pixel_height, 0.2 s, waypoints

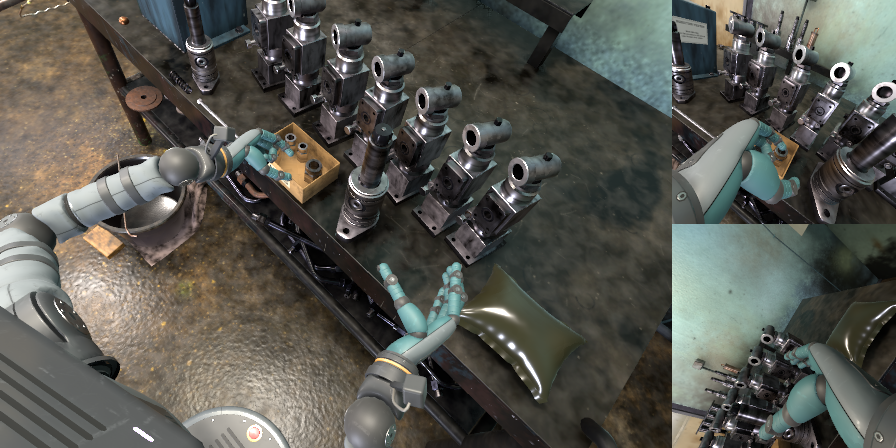R 181 539 244, -10 -4 99, 98 17 11, 96, tips 15 -12 123, 21 106 124, 4 106 125, -13 107 122, -28 104 102. L -35 651 520, 82 58 -1, -1 0 -100, 29, tips 15 -16 124, 15 -77 125, 6 -43 74, -10 -40 66, -22 -39 59. Camera 817, 9 86 51, 100 -10 0

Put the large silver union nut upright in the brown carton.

done
